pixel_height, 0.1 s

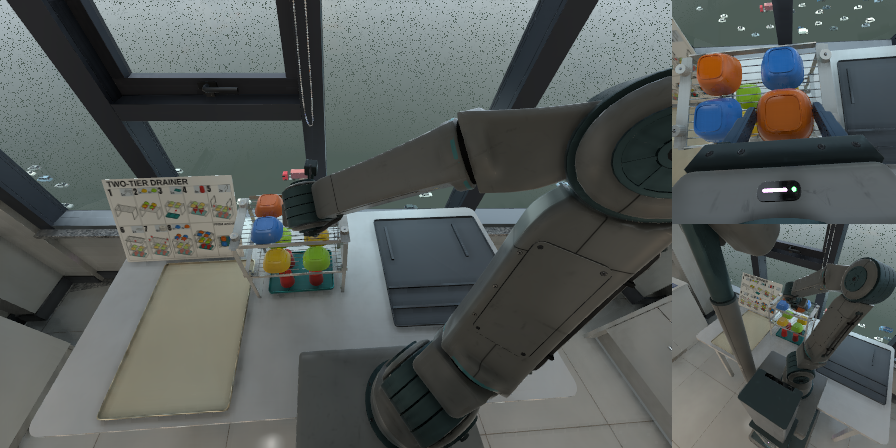R -58 458 424, -6 79 62, 100 1 8, 81. Base. Camera 790, 0 75 66, 100 0 0

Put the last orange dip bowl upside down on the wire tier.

R311218329500500500498 B500500500
